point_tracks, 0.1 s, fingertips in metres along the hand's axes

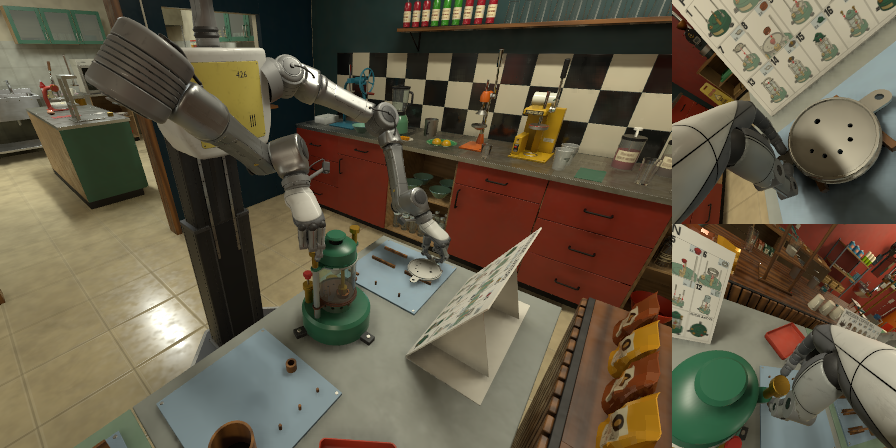R -51 61 749, 1 87 49, 35 46 -82, 20, tips 14 25 134, 16 76 135, 7 47 80, -11 43 71. L 353 130 1151, 5 85 52, -75 -32 59, 6, tips 17 -35 123, 18 -67 124, 7 -49 68, -11 -47 60. Base. Camera 700, 0 -88 -48
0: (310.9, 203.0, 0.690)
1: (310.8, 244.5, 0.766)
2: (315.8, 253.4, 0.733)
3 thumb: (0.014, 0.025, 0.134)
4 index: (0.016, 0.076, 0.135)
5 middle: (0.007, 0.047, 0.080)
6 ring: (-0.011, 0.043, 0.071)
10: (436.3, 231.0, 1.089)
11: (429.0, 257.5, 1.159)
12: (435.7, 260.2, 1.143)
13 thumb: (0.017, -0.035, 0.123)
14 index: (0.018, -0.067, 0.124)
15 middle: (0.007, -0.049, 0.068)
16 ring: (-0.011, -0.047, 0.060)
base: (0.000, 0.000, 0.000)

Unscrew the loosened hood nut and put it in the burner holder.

0: (311.3, 202.8, 0.691)
1: (311.0, 244.3, 0.766)
2: (316.1, 253.2, 0.733)
3 thumb: (0.015, 0.025, 0.134)
6 ring: (-0.011, 0.044, 0.071)
10: (436.6, 231.3, 1.092)
11: (429.7, 258.4, 1.158)
12: (434.8, 260.5, 1.147)
13 thumb: (0.017, -0.044, 0.120)
14 index: (0.019, -0.059, 0.121)
16 ring: (-0.011, -0.047, 0.061)
